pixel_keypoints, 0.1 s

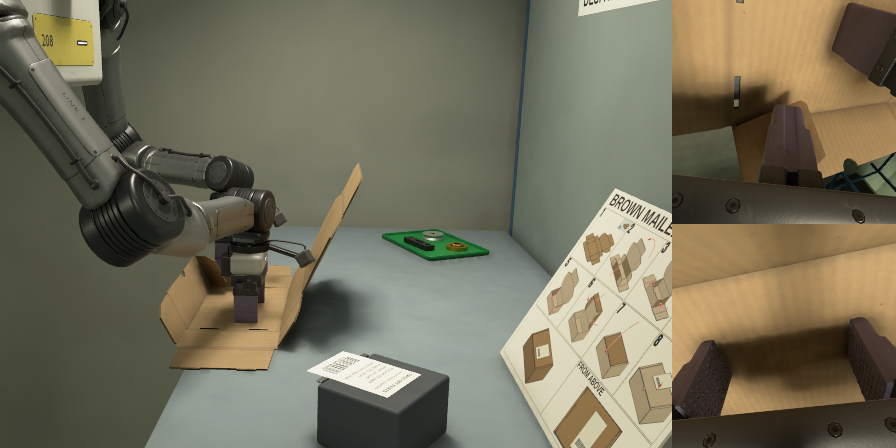R -152 144 1246, -2 98 22, -1 22 -98, 94. L -212 77 1354, -1 98 -21, 1 -21 -98, 0. Base. Camera 1253, 2 -98 -22

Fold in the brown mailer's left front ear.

R411534501416615503407650499 L397461529394547528395551531 B500500500
